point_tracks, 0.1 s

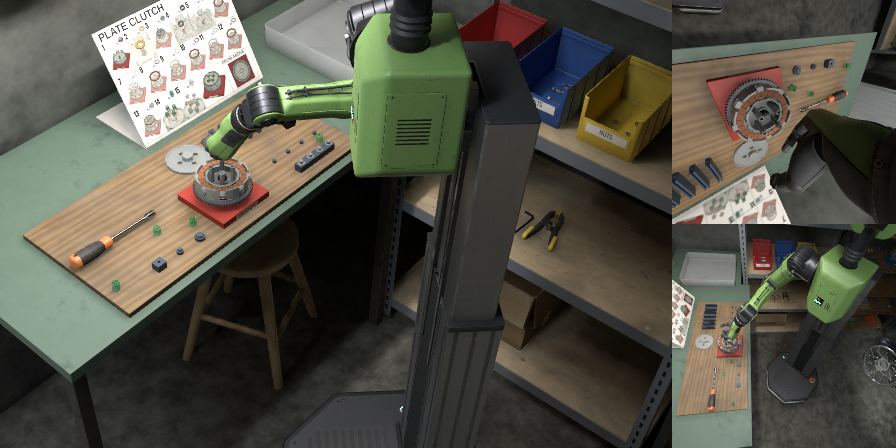R -262 -194 2070, -40 -25 88, -50 86 2, 22, tips 15 21 125, 15 73 126, 6 44 74, -10 40 66. Base. Camera 2317, 4 -73 -69
0: (233.2, 145.7, 1.965)
1: (221.8, 127.7, 2.070)
2: (212.3, 144.2, 2.071)
3: (0.015, 0.021, 0.125)
4: (0.015, 0.073, 0.126)
5: (0.006, 0.044, 0.074)
6: (-0.010, 0.040, 0.066)
base: (0.000, 0.000, 0.000)

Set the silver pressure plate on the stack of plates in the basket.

0: (224.9, 139.9, 1.963)
1: (220.5, 124.6, 2.074)
2: (209.0, 139.3, 2.074)
4: (0.015, 0.072, 0.126)
5: (0.007, 0.044, 0.074)
6: (-0.010, 0.041, 0.065)
